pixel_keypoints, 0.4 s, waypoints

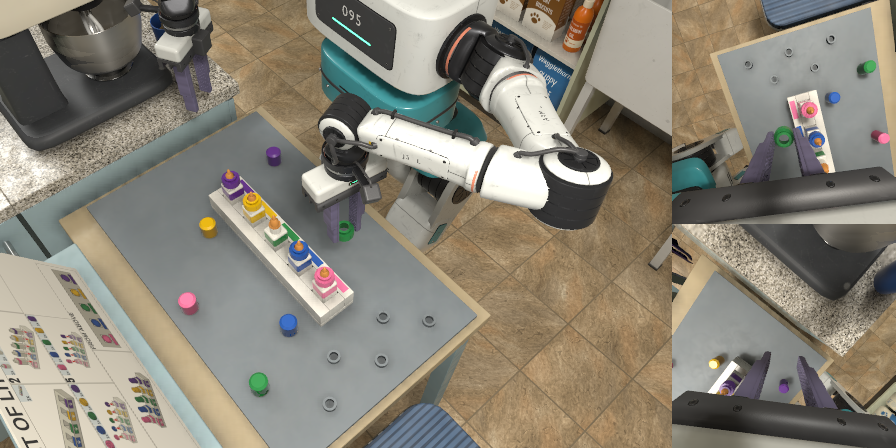R -277 -259 1204, -1 57 82, 33 -77 54, 48. L 14 7 1033, 0 57 82, -84 45 -31, 34. Base. Camera 1019, 1 -57 -82

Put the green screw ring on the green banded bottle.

R351235500355324500370291500 L444412525440490521456465525 B500500500
